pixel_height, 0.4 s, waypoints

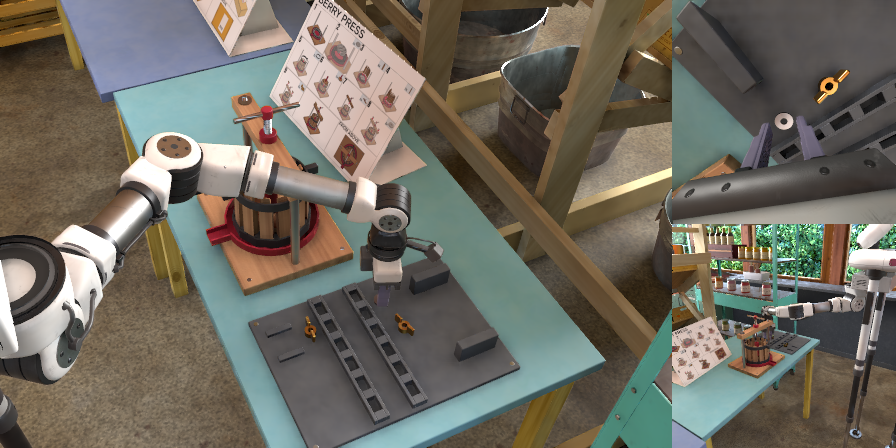R 117 1106 871, 0 100 0, 3 0 -100, 34. Base. Camera 1135, 2 73 69, 100 -3 0

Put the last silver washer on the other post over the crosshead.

R380296011 B500500500
